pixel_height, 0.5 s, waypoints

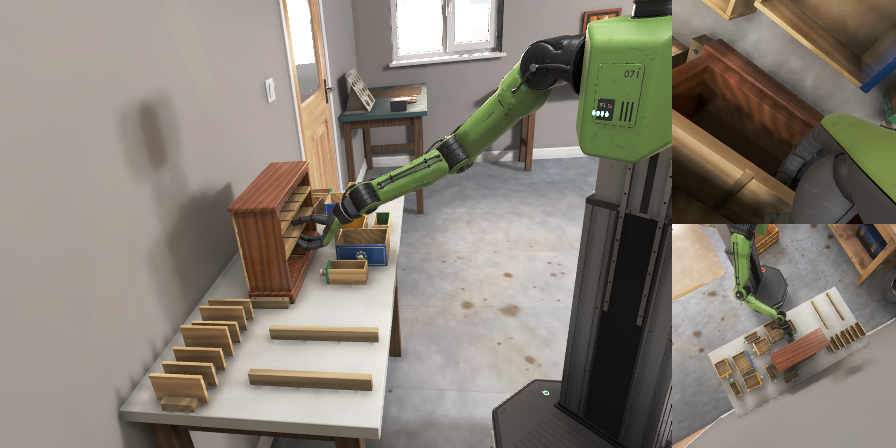R -169 539 1142, -99 -6 16, -6 100 1, 22, tips 15 28 124, 21 65 125, 4 65 125, -12 65 121. Base. Camera 663, -5 42 91, 99 11 0

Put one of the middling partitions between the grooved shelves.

R314228125499499495499t500500500i500500500m500500500r500500500 B500500500
